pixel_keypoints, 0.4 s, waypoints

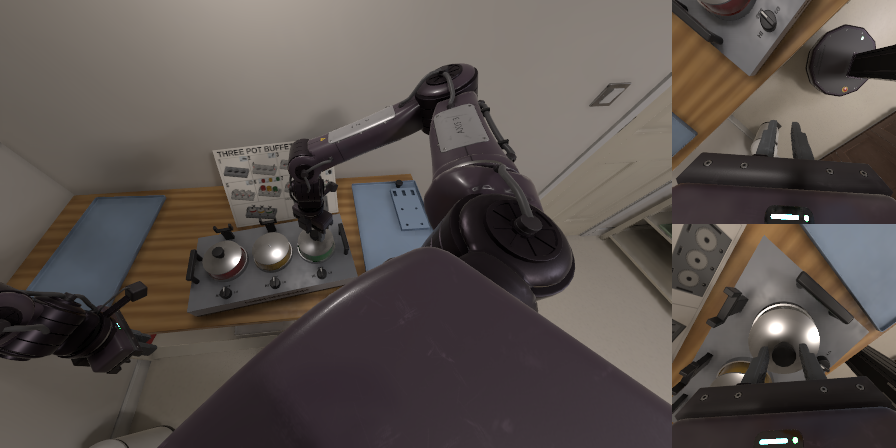R -66 30 714, 0 57 82, 82 47 -33, 43. L -408 259 480, 0 57 82, 75 54 -37, 20. Base. Head -45 55. Camera 760, 0 -57 -82

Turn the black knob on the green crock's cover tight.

R475478501476511491481515511 L261665501 B500500500
